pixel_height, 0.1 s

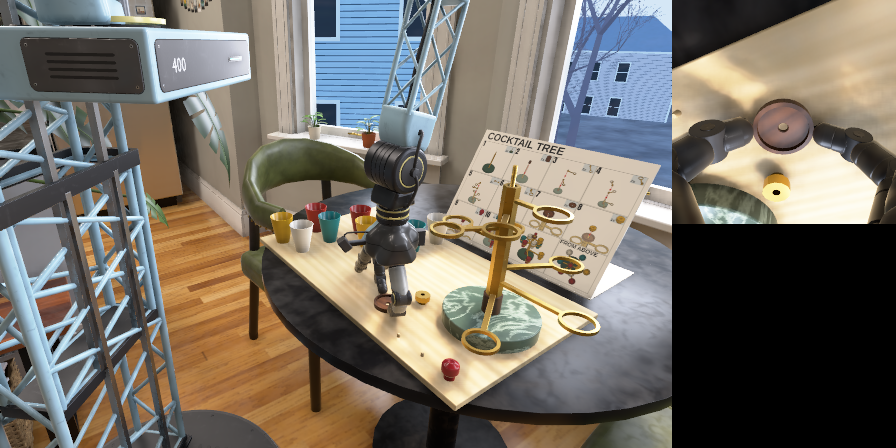R 101 491 720, 0 100 0, -18 0 98, 52, tips 0 -39 162, 30 122 159, 0 36 163, -30 123 158. Base. Camera 513, 0 41 91, 100 1 0

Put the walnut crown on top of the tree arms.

R387301020500500500493t500503496i500502498m500498498r500502499 B500500500
